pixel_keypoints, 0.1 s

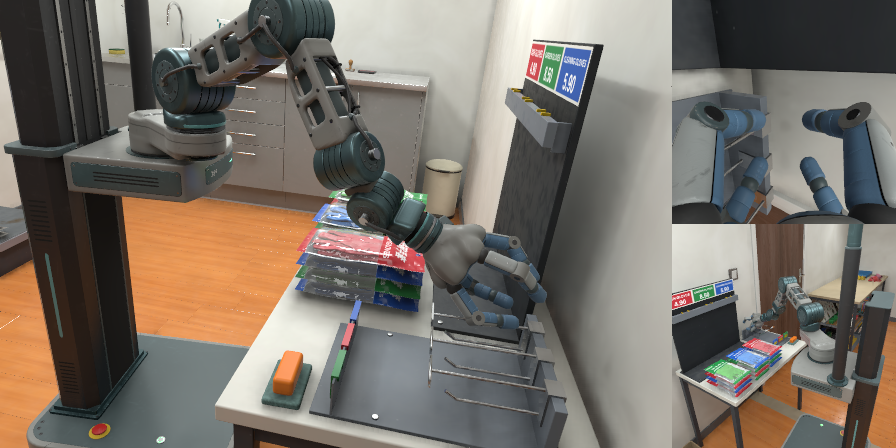R 276 110 723, 83 55 4, 22 -27 -94, 60, tips 0 -40 157, 40 0 157, 0 40 157, -40 0 158. Base. Camera 489, 7 -92 -38

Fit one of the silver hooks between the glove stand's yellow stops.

R614550506665619502693611512t500505500i494500500m500495500r506500500 B500500500
